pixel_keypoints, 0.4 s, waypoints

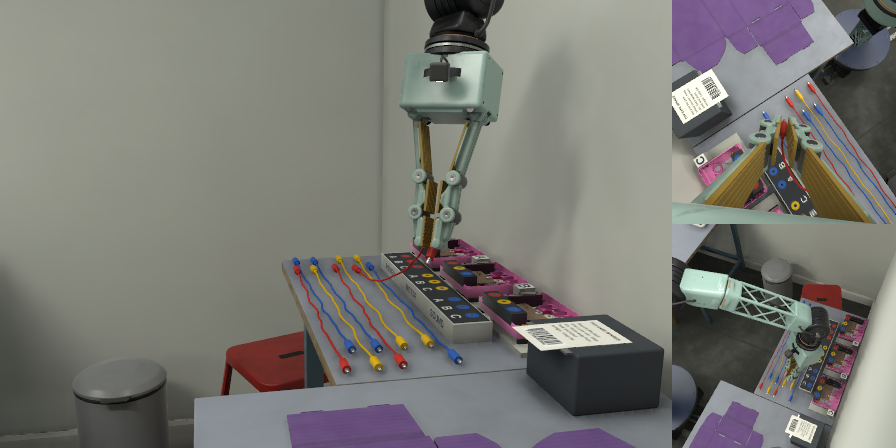R 132 11 958, -14 99 -7, -86 -9 50, 10. Base. Camera 385, 0 -98 -21

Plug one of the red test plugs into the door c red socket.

R609352498616481537606478537 B500500500
